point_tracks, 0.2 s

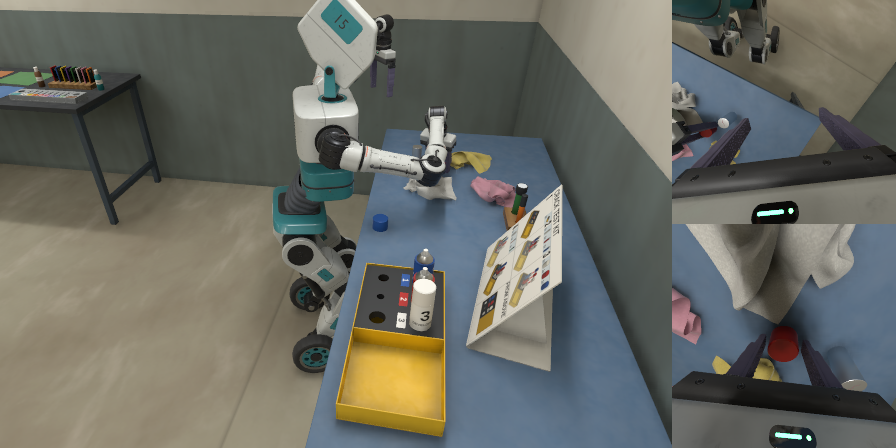R 417 -232 1848, 19 64 75, -82 -32 48, 66. L 192 -572 1932, 2 82 57, -42 -51 75, 128. Base. Camera 888, -1 -82 -57
0: (437.3, 143.0, 1.759)
1: (447.9, 168.6, 1.827)
2: (428.2, 163.1, 1.869)
10: (381.5, 59.0, 1.864)
11: (371.9, 83.2, 1.988)
12: (389.2, 93.3, 1.877)
base: (0.000, 0.000, 0.000)

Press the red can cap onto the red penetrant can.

0: (437.2, 143.1, 1.759)
1: (447.5, 168.5, 1.828)
2: (428.5, 163.2, 1.868)
10: (381.5, 59.0, 1.864)
11: (371.9, 83.2, 1.987)
12: (389.3, 93.3, 1.876)
